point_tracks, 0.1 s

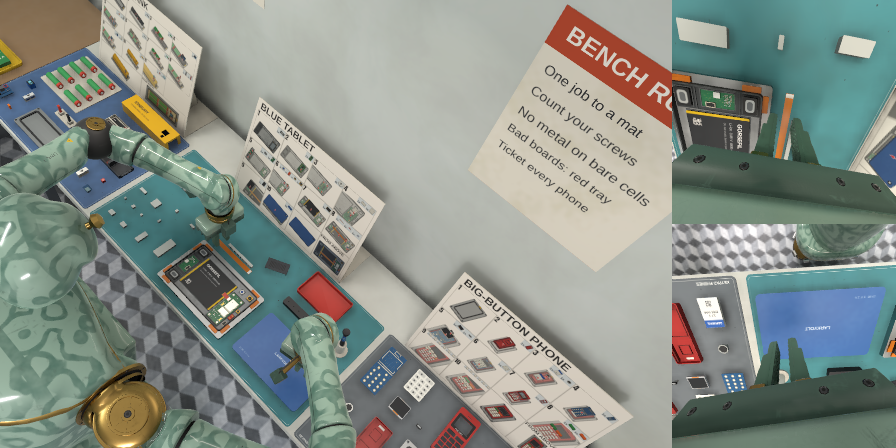R -73 323 1213, -15 53 84, -82 -54 19, 13. L -296 37 1404, -16 52 84, 73 -51 46, 20. Base. Camera 1282, 15 -53 -84
0: (308.5, 350.2, 1.113)
1: (308.5, 372.6, 1.210)
2: (296.3, 363.8, 1.217)
10: (218.9, 212.0, 1.303)
11: (226.2, 233.1, 1.413)
12: (213.4, 241.3, 1.394)
base: (0.000, 0.000, 0.000)

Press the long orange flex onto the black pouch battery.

0: (308.5, 350.3, 1.113)
1: (308.4, 372.6, 1.210)
2: (296.3, 363.8, 1.217)
10: (218.8, 211.6, 1.315)
11: (225.7, 232.3, 1.425)
12: (213.5, 241.0, 1.406)
